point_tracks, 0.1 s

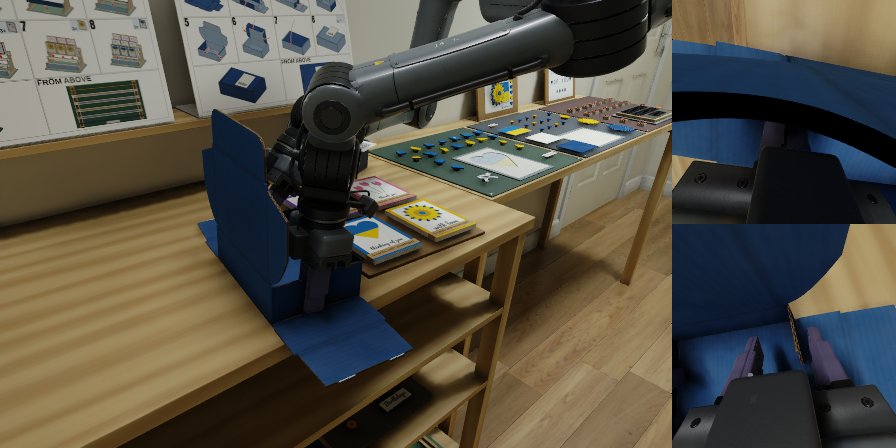R -149 -8 814, -56 83 -6, -55 -31 78, 51. L -35 109 696, -13 92 38, -52 -39 76, 7. Base. Camera 423, 3 -90 -44
0: (286.5, 159.5, 0.822)
1: (255.2, 225.0, 0.786)
2: (237.8, 212.0, 0.842)
10: (320.5, 222.2, 0.650)
11: (305.8, 294.5, 0.706)
12: (314.8, 303.9, 0.686)
base: (0.000, 0.000, 0.000)

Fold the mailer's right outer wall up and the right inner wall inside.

0: (289.6, 169.6, 0.824)
1: (254.6, 233.6, 0.799)
2: (240.7, 220.2, 0.845)
10: (322.0, 225.5, 0.653)
11: (308.9, 298.3, 0.706)
12: (315.6, 305.4, 0.691)
